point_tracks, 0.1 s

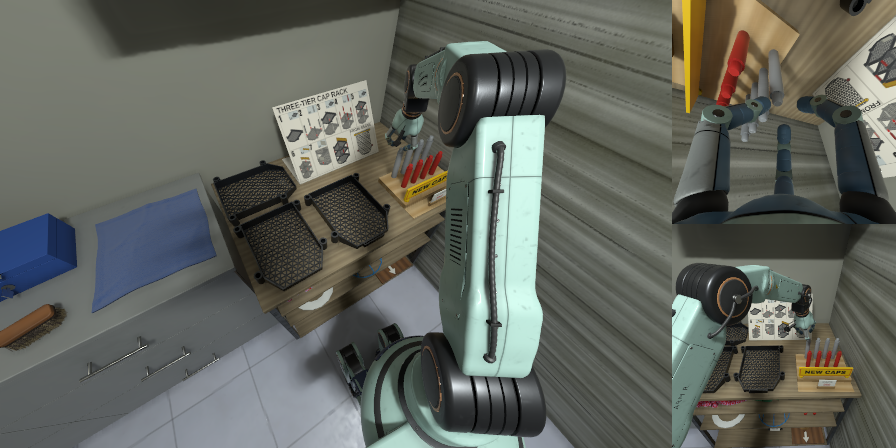R 232 -292 800, 7 25 97, -54 -80 25, 35, tips 0 -26 147, 22 13 147, -22 13 147. Base. Camera 691, 0 -57 -82
0: (408.2, 117.6, 0.684)
1: (404.8, 146.9, 0.793)
2: (395.3, 135.9, 0.807)
3: (0.000, -0.026, 0.147)
4: (0.022, 0.013, 0.147)
5: (-0.022, 0.013, 0.147)
base: (0.000, 0.000, 0.000)

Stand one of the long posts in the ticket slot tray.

0: (408.3, 119.0, 0.690)
1: (405.1, 147.9, 0.799)
2: (395.7, 136.9, 0.813)
